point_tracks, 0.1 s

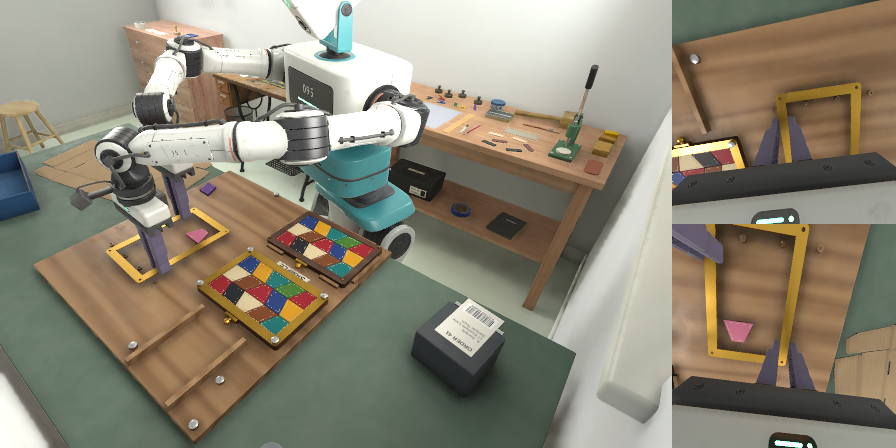R -374 -31 954, -1 79 61, -76 -41 51, 16. L -362 82 807, -2 79 61, -76 -41 51, 16. Base. Camera 602, 2 -79 -61
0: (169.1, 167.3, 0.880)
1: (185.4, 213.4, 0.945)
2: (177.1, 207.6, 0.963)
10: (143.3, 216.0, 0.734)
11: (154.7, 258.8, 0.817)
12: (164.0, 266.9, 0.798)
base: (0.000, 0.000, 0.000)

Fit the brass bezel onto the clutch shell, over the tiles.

0: (168.4, 165.0, 0.876)
1: (183.0, 210.1, 0.945)
2: (178.4, 206.9, 0.955)
10: (142.4, 213.6, 0.731)
11: (156.0, 258.5, 0.809)
12: (161.3, 263.0, 0.799)
